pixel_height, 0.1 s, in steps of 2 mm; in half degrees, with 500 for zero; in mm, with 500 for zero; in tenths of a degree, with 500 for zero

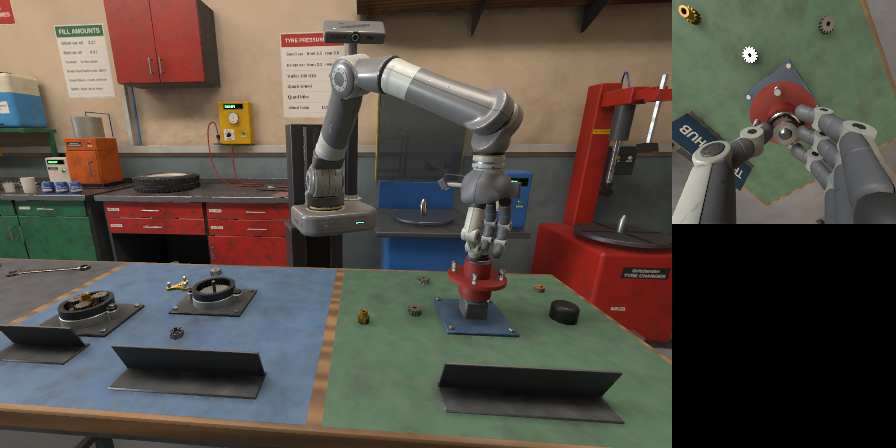R 318 236 655, 3 100 1, 70 -3 72, 31, tips 0 -26 175, 30 23 177, 0 28 178, -30 22 177. Base. Camera 1261, 0 26 96, 100 1 0

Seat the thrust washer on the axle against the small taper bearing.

R478248512500500500498t500499500i500500500m500499500r500500500 B500500500
